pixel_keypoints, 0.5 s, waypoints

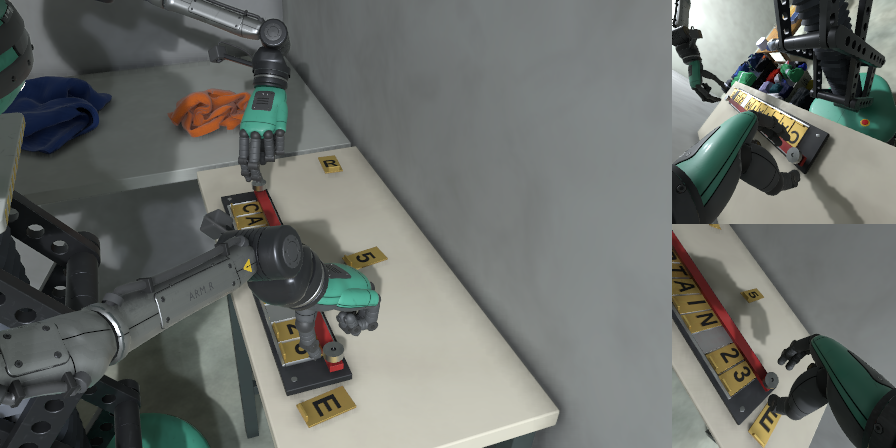R -3 136 751, 2 81 58, 71 -42 56, 46, tips 15 16 124, 24 77 125, 6 77 125, -10 40 66, -22 39 59. L -138 -102 1093, -1 82 57, 16 -56 81, 45, tips 15 -17 124, 24 -77 125, 6 -77 125, -10 -39 65, -22 -40 59. Camera 608, 0 -82 -57

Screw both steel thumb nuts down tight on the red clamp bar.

R525533348512703343533636377t500500500i500500500m500500500r500500500l500500500 L406237517404326511420343523t500500500i501500500m500500500r500499502l501501501
